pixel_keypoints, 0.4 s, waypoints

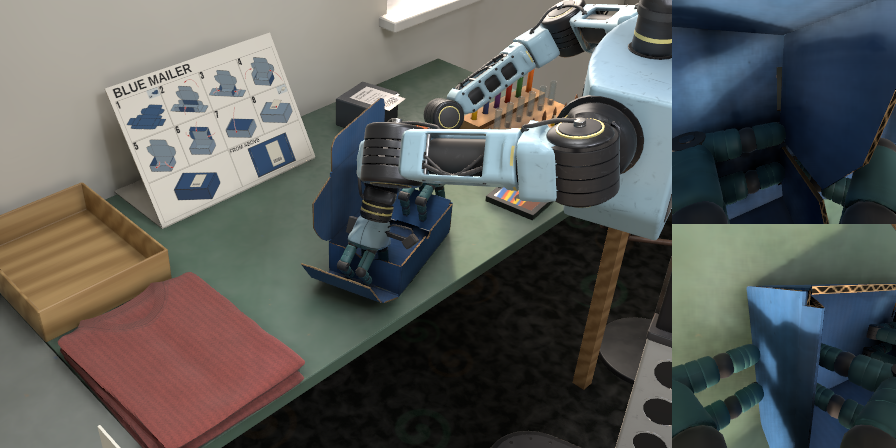R 166 -6 1718, -22 96 18, -43 6 -90, 35, tips 19 -25 109, 19 26 110, -19 25 109, -19 -25 109. L 44 116 1585, -21 95 23, -45 11 -89, 0, tips 19 9 108, 19 -7 105, -19 -7 105, -19 10 108. Base. Camera 1807, 0 -82 -58

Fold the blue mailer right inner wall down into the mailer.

R596413509582496497578497513t500515491i500477485m500479485r500522486 L536505504520596501524594501t500498498i500501500m500502500r500496498 B500500500
